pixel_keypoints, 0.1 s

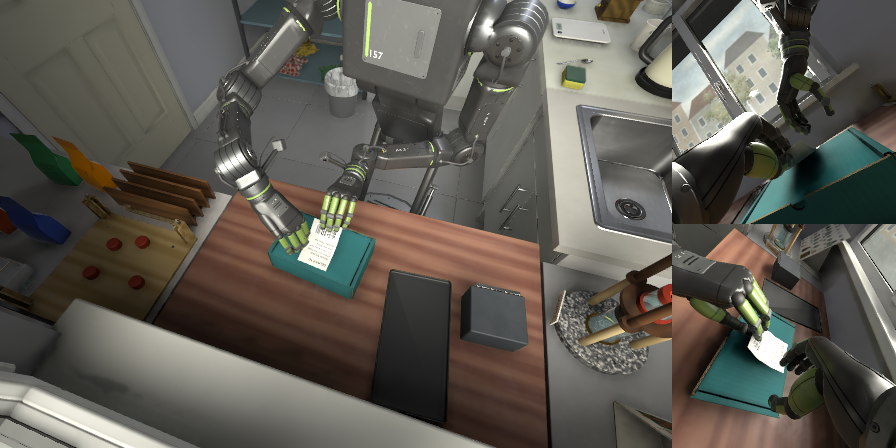R -109 23 749, -6 52 85, 81 52 -26, 47, tips 15 16 124, 21 78 125, 4 78 125, -13 78 122, -27 81 109. L -22 3 780, -30 95 8, 24 -1 97, 0, tips 16 -42 123, 21 -53 125, 4 -53 125, -12 -49 121, -28 -51 109. Base. Camera 770, -1 -55 -83

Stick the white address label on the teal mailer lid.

R464478504452506504476531505t500500500i500500500m500500500r500500500l500500500 L506432504492500508490501508t501489496i499508497m500504498r499500500l500500500 B500500500
